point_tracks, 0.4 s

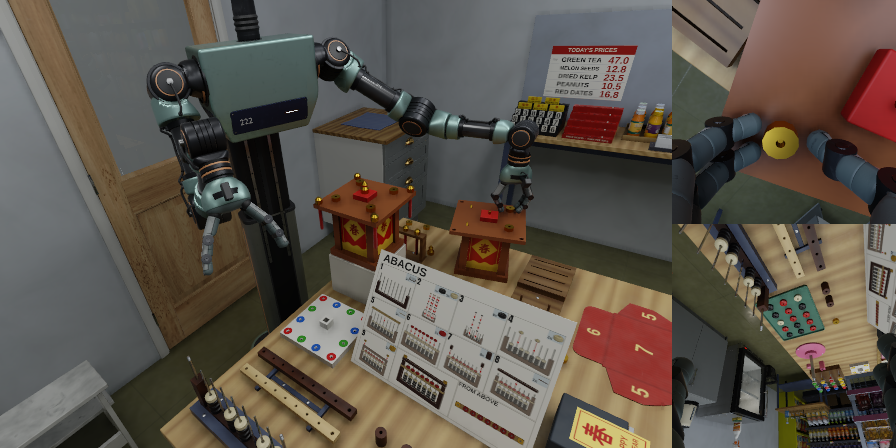R -172 55 707, 35 94 -1, 86 -32 39, 126, tips 0 -75 146, 12 74 147, -12 74 147. L 549 -53 1168, 8 85 52, -100 4 7, 32, tips 0 25 145, 12 -24 146, -12 -24 147. Base. Camera 795, -8 -85 -52
0: (223.5, 193.1, 0.708)
1: (207.0, 265.8, 0.678)
2: (280.4, 239.2, 0.736)
3: (0.000, -0.075, 0.146)
4: (0.012, 0.074, 0.147)
5: (-0.012, 0.074, 0.147)
10: (515.3, 171.1, 1.106)
11: (500.2, 206.6, 1.170)
12: (517.2, 205.9, 1.166)
13: (0.000, 0.025, 0.145)
14: (0.012, -0.024, 0.146)
15: (-0.012, -0.024, 0.147)
base: (0.000, 0.000, 0.000)

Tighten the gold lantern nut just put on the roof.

0: (223.5, 193.1, 0.708)
1: (207.0, 265.8, 0.678)
2: (280.4, 239.1, 0.736)
10: (515.7, 171.4, 1.105)
11: (506.4, 210.1, 1.150)
12: (512.1, 203.3, 1.182)
13: (0.000, 0.025, 0.146)
14: (0.012, -0.023, 0.146)
15: (-0.012, -0.025, 0.147)
